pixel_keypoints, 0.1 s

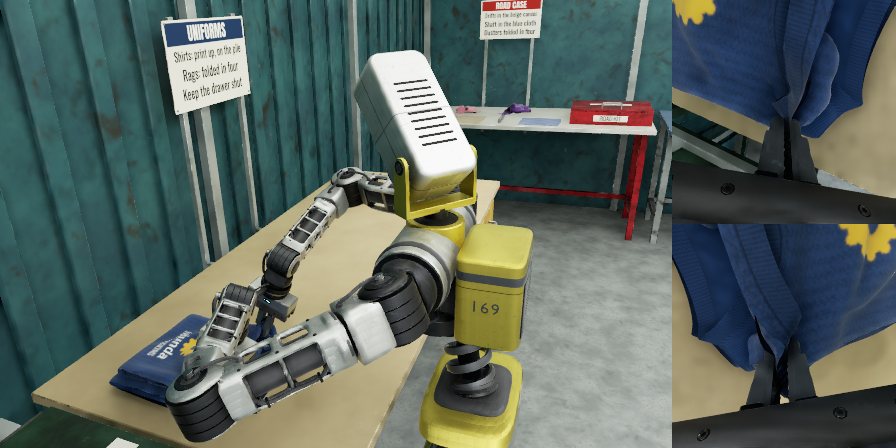R -177 253 1296, -29 82 49, -87 -44 23, 9. L -245 320 1123, -28 83 48, 87 43 -23, 3. Base. Camera 1620, -5 -93 -37

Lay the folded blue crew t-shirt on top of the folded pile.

R445604497433660500426654498 L400672497389734500382727498
